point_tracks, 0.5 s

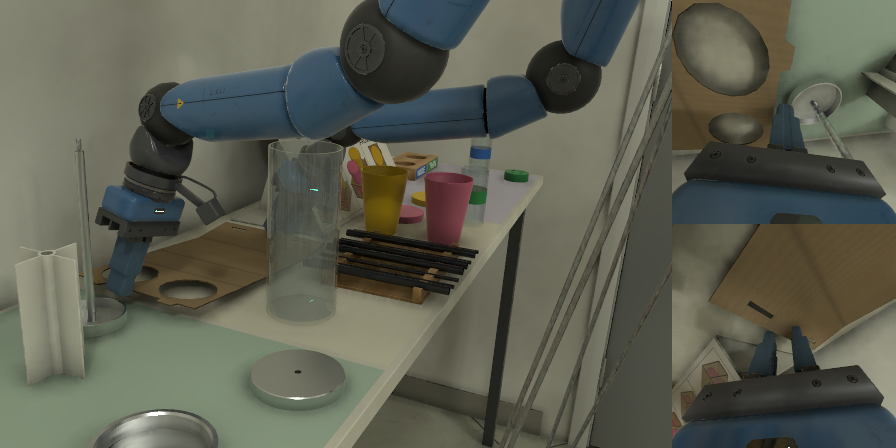R -96 5 1110, -48 72 51, -79 -10 -60, 24. L -271 75 822, -33 93 17, -44 1 -90, 0. Base. Camera 362, 4 -95 -30
0: (311.1, 172.4, 1.049)
1: (289.5, 227.0, 1.123)
2: (267.4, 224.4, 1.097)
10: (146.7, 193.3, 0.802)
11: (113.5, 283.2, 0.813)
12: (125.2, 281.7, 0.831)
base: (0.000, 0.000, 0.000)

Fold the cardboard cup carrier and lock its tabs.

0: (310.9, 175.4, 1.051)
1: (289.0, 230.1, 1.124)
2: (267.2, 227.3, 1.098)
10: (147.9, 190.1, 0.805)
11: (117.7, 279.7, 0.820)
12: (129.3, 277.7, 0.838)
